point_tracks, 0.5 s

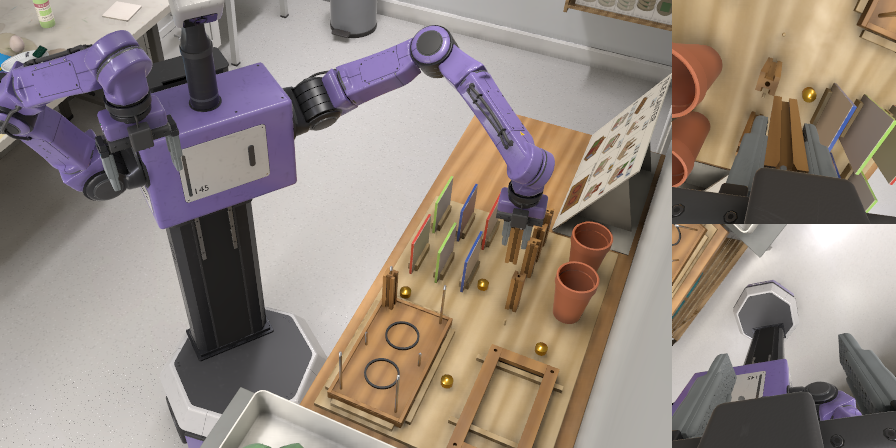R -311 -88 1283, 2 70 72, -89 33 -30, 94. L 385 33 1684, 2 70 71, -95 -20 22, 30. Base. Camera 1454, -1 -70 -72
0: (130.0, 110.6, 1.197)
1: (178.1, 158.7, 1.300)
2: (110.7, 180.3, 1.266)
10: (522.7, 197.7, 1.599)
11: (502.7, 235.9, 1.690)
12: (525.9, 240.6, 1.679)
base: (0.000, 0.000, 0.000)

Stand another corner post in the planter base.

0: (129.4, 111.0, 1.196)
1: (177.6, 159.0, 1.300)
2: (110.2, 180.8, 1.265)
10: (457.7, 224.8, 1.515)
11: (447.4, 266.8, 1.599)
12: (456.7, 264.9, 1.602)
